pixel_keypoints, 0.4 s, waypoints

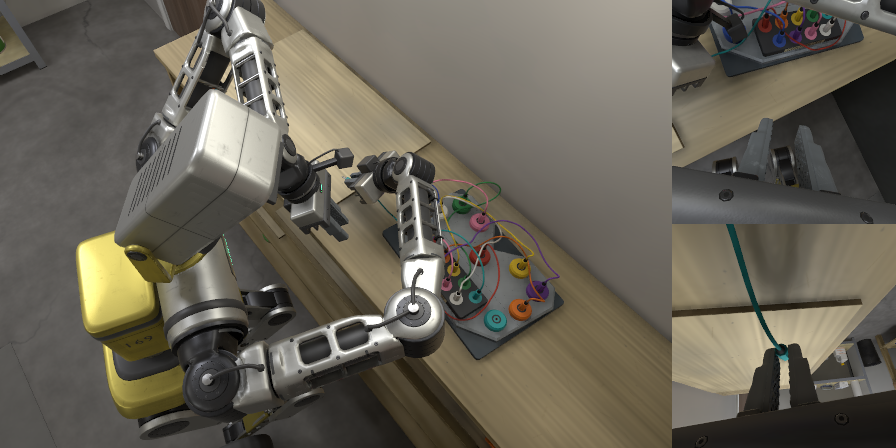R 38 -95 1059, -49 -1 87, -64 68 -35, 10. L 8 6 863, 50 53 68, -2 80 -60, 24. Base. Camera 928, -1 -51 -86

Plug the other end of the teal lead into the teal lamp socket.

R582435385563461405559474408 L467445500 B500500500
